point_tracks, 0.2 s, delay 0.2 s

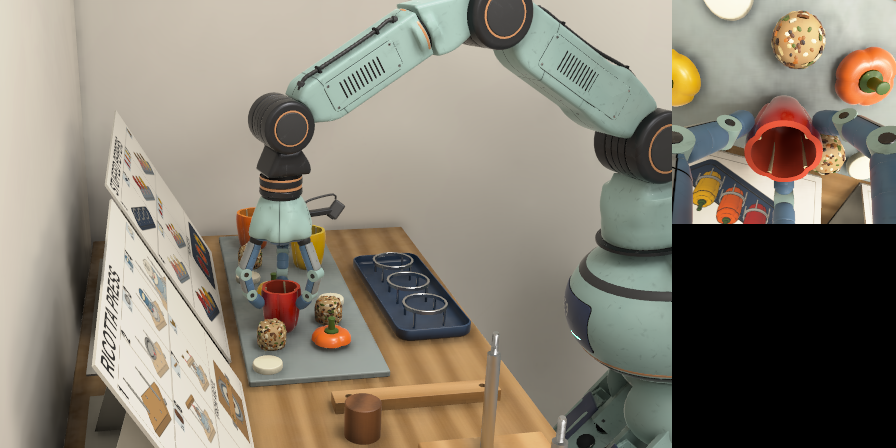R -79 101 1361, -2 95 33, 0 33 -95, 53, tips 0 -35 147, 30 17 147, -30 17 147. Camera 616, 2 -94 -33
0: (279.9, 213.8, 1.322)
1: (281.1, 283.0, 1.396)
2: (278.5, 303.1, 1.327)
3: (0.000, -0.035, 0.147)
4: (0.030, 0.017, 0.147)
5: (-0.030, 0.017, 0.147)

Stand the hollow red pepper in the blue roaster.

0: (279.9, 214.1, 1.322)
1: (280.8, 285.6, 1.388)
2: (278.8, 301.0, 1.335)
3: (0.000, -0.027, 0.145)
4: (0.019, 0.010, 0.143)
5: (-0.019, 0.010, 0.143)
